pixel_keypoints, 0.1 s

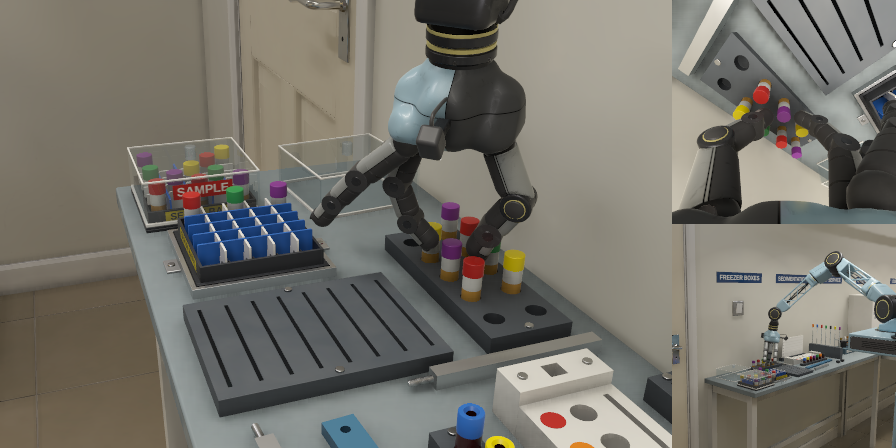R 113 9 734, 4 86 52, -91 -18 38, 27, tips 0 -26 176, 30 124 157, 0 24 178, -30 124 158. Camera 370, 1 -91 -41

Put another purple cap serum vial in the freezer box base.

R619349503640528501590513504t500500500m500501500r500501499
